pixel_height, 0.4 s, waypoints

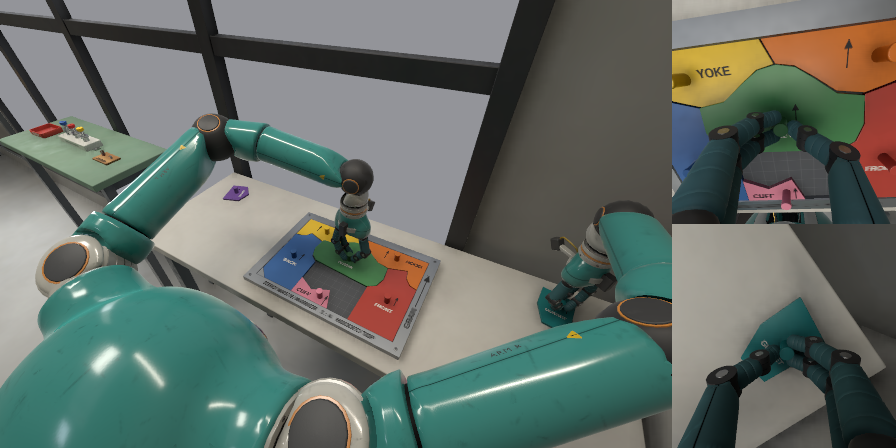R 478 570 383, 4 100 1, 94 -4 34, 5, tips 0 -12 145, 12 12 146, -12 10 146. L 27 561 524, -2 100 4, 77 4 -64, 5, tips 0 11 145, 12 -11 146, -12 -11 146. Base. Camera 597, -1 66 75, 100 2 0

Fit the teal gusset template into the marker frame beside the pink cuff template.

R562300036500500500495t500508497i500494498m500494498 L350254034500500500495t500498499i500502499m500501500
